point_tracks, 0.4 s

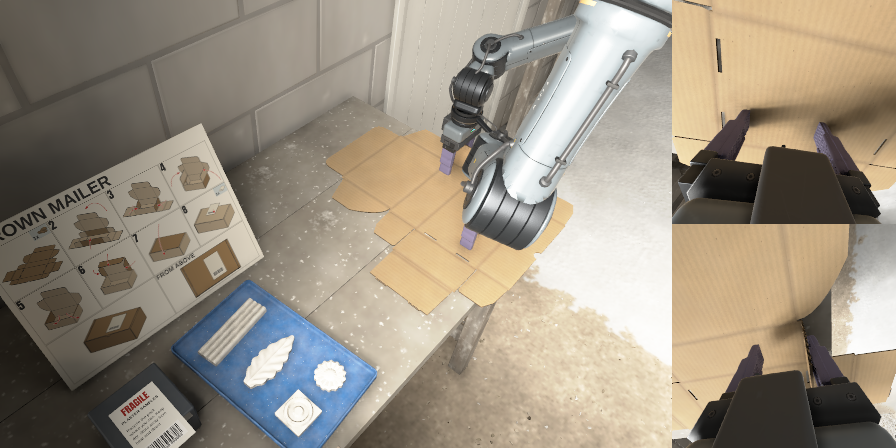R 288 -152 1247, -2 67 74, 69 -53 49, 64. L 317 13 1130, -3 67 74, 69 -53 50, 93. Base. Camera 1630, 3 -67 -74
0: (463.6, 119.8, 1.158)
1: (443.4, 168.5, 1.227)
2: (463.4, 152.2, 1.268)
10: (493.1, 189.5, 1.041)
11: (492.9, 215.5, 1.158)
12: (464.8, 242.8, 1.101)
base: (0.000, 0.000, 0.000)

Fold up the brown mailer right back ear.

0: (468.4, 117.0, 1.169)
1: (453.2, 161.1, 1.248)
2: (462.2, 153.8, 1.268)
10: (492.6, 191.6, 1.045)
11: (492.4, 217.2, 1.163)
12: (464.2, 244.7, 1.105)
